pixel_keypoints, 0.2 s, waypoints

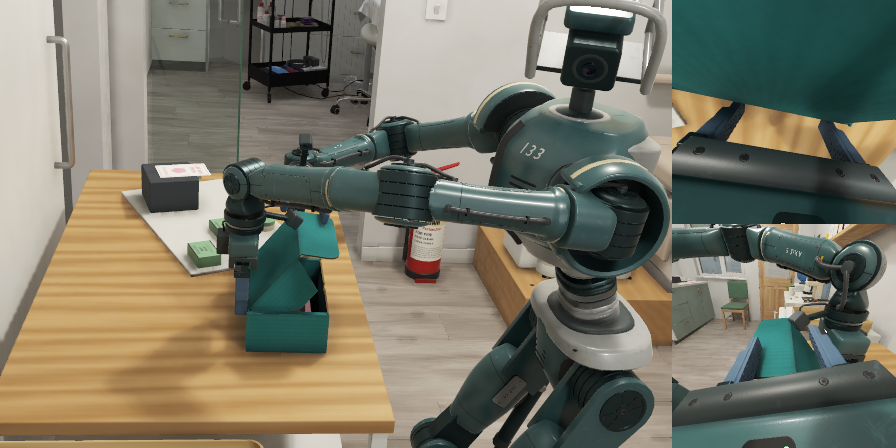R -55 -24 1485, 9 41 -91, -93 -28 -22, 64. L -162 116 1457, -8 91 42, 7 42 -90, 100. Base. Camera 1639, 8 -91 -40

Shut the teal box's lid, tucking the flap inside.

R466454505491504505447481505 L408505500405625500407574500 B500500500
